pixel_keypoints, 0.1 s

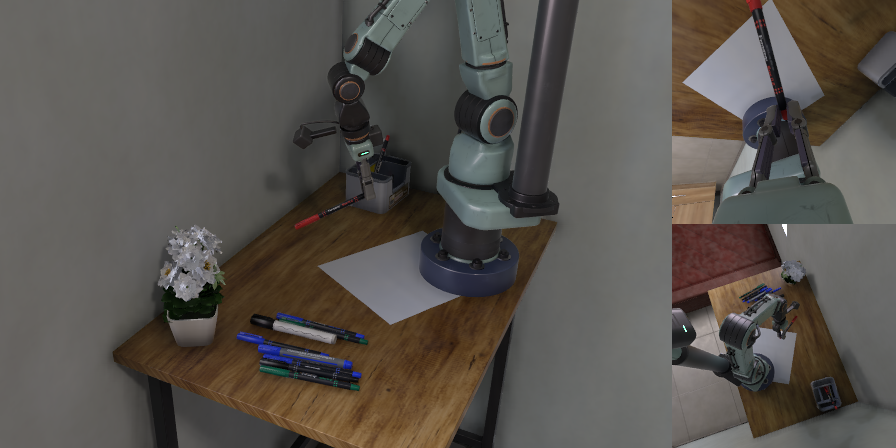R 52 -61 1171, 18 72 66, -26 -61 74, 8. Camera 661, 2 -88 -47

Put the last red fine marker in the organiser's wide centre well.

R519328531538412539533402532
